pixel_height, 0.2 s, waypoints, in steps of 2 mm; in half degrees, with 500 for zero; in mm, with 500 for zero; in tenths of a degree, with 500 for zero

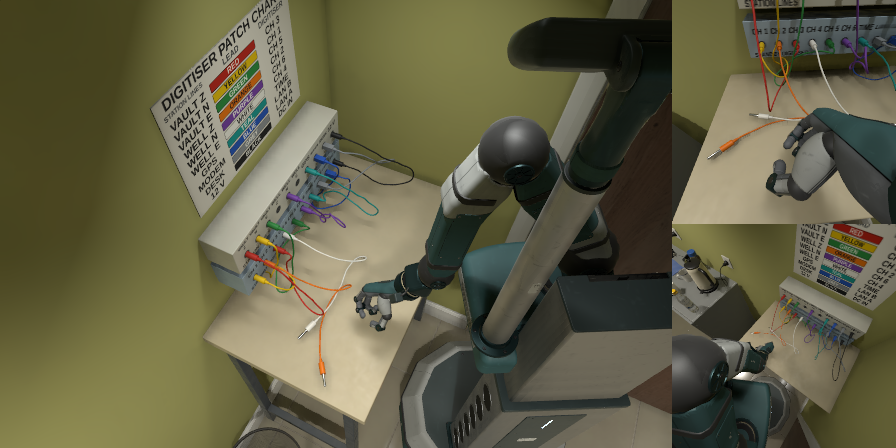R 29 1072 461, -30 78 -55, -59 30 75, 11, tips 17 28 106, 17 66 107, 6 43 74. Base. Camera 2004, -3 82 57, 100 4 0

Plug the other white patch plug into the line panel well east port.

R345333436517479520501t500499500i500501500m499500500 B500500500
